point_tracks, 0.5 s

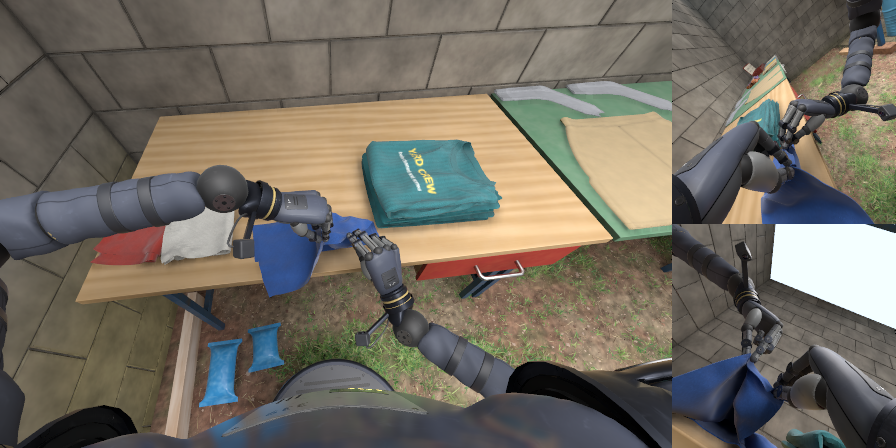R 40 31 572, -48 -63 62, -9 -66 -74, 0, tips 16 42 125, 22 51 125, 6 48 126, -10 43 56, -22 42 51. L -29 28 542, 22 52 83, -95 29 7, 0, tips 14 -38 125, 17 -51 126, 7 -45 63, -10 -43 56, -22 -42 51. Base. Head -5 55. Camera 1370, 0 -57 -82
0: (384.9, 277.5, 0.498)
1: (353.0, 239.5, 0.580)
2: (352.6, 233.9, 0.565)
3: (0.016, 0.042, 0.125)
4: (0.022, 0.051, 0.125)
5: (0.006, 0.048, 0.126)
6: (-0.010, 0.043, 0.056)
7: (-0.022, 0.042, 0.051)
10: (303.0, 203.5, 0.443)
11: (316.9, 237.8, 0.543)
12: (325.9, 235.1, 0.542)
13: (0.014, -0.038, 0.125)
14: (0.017, -0.051, 0.126)
15: (0.007, -0.045, 0.063)
16: (-0.010, -0.043, 0.056)
17: (-0.022, -0.042, 0.051)
base: (0.000, 0.000, 0.000)
head: (-0.088, 0.960)

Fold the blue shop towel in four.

0: (395.9, 266.0, 0.495)
1: (356.1, 239.5, 0.582)
2: (354.9, 233.2, 0.569)
3: (0.019, 0.078, 0.107)
4: (0.019, 0.034, 0.117)
5: (0.003, 0.031, 0.115)
6: (-0.011, 0.043, 0.056)
7: (-0.021, 0.042, 0.051)
10: (305.3, 206.3, 0.452)
11: (317.9, 239.6, 0.552)
12: (326.8, 237.0, 0.551)
13: (0.019, -0.072, 0.108)
14: (0.024, -0.018, 0.107)
15: (0.007, -0.044, 0.063)
17: (-0.021, -0.041, 0.051)
head: (-0.085, 0.960)
